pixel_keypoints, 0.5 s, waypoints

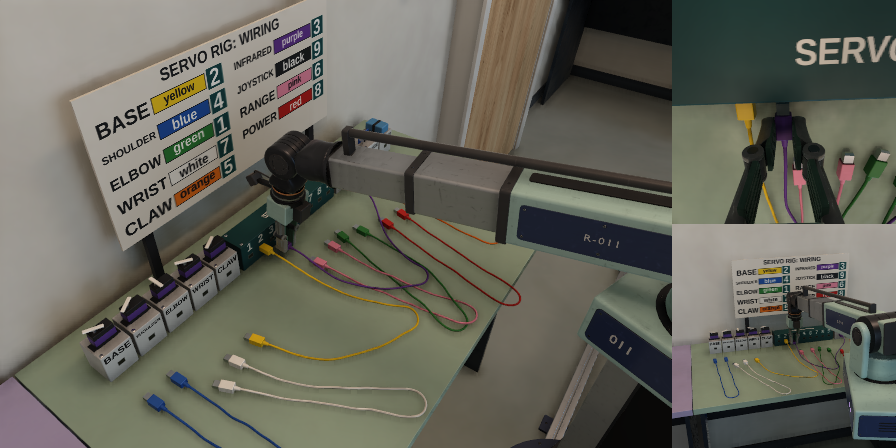R -106 36 1133, -9 71 70, 59 -52 62, 15. Base. Camera 1608, 1 -76 -65

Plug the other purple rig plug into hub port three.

R443456508439523512446515504 B499500500
